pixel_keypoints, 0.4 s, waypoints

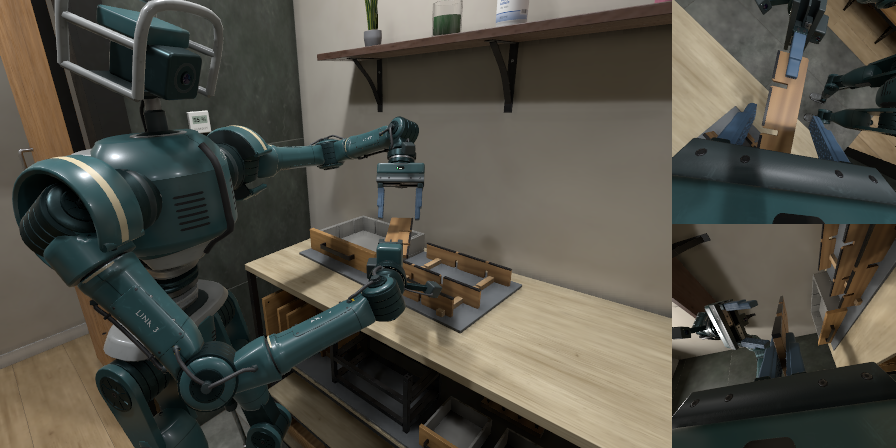R 129 57 833, 23 -33 91, 6 94 33, 7. L 149 -23 893, -8 98 -18, -97 -3 23, 74. Base. Camera 1411, -5 -94 -34

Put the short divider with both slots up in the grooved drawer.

R552576501556533503558545499 L564416522543478487579480490 B500500500
